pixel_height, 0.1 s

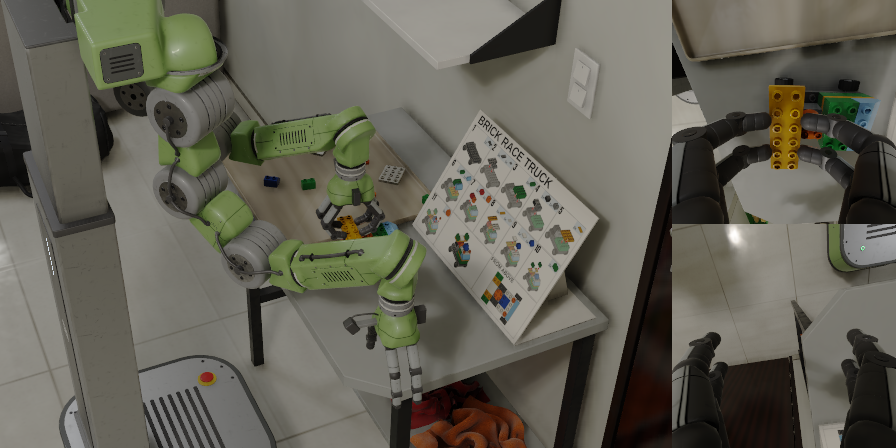R 101 1338 1327, 0 100 0, -28 0 96, 126, tips 18 -74 147, 18 74 147, -18 74 147, -18 -74 147. L 29 1349 1733, 0 100 0, 96 0 27, 26, tips 19 22 130, 18 -19 130, -18 -19 130, -18 22 131. Base. Camera 1439, 0 61 79, 100 0 0

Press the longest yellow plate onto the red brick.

R392368101 L350232089500500500485t500497499i500507497m500508497r500491497 B500500500
